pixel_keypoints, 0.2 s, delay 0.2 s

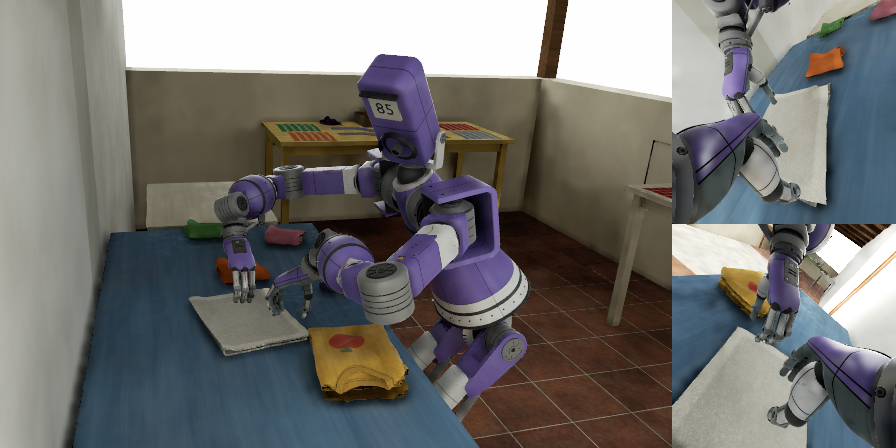R -234 174 1535, -8 94 32, 36 32 -87, 49, tips 15 15 124, 21 79 126, 4 79 125, -13 79 122. L -109 213 1484, -6 94 33, 91 18 -37, 49, tips 15 -15 124, 21 -79 125, 4 -79 125, -13 -79 122. Base. Camera 1560, 5 -94 -32

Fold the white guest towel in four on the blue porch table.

R404548466400608465406623468t500500500i500500500m500500500r500500500 L459559504470632498446618509t500500500i500500500m500500500r500500500 B500500500
